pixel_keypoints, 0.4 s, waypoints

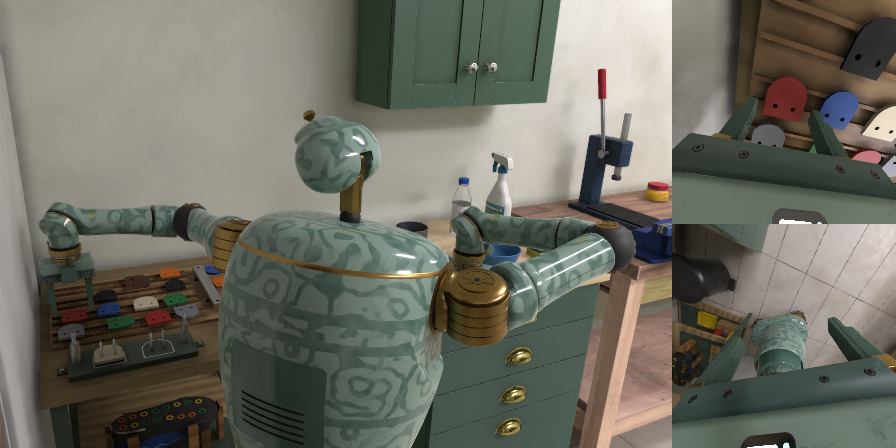R 292 203 1351, -2 94 33, 87 18 -46, 110. L -624 193 1390, -3 94 33, 89 -13 44, 68. Base. Camera 1564, 2 -94 -33

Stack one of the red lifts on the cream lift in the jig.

R630558499598620499653641499 L233562508258627507219637506 B500500500
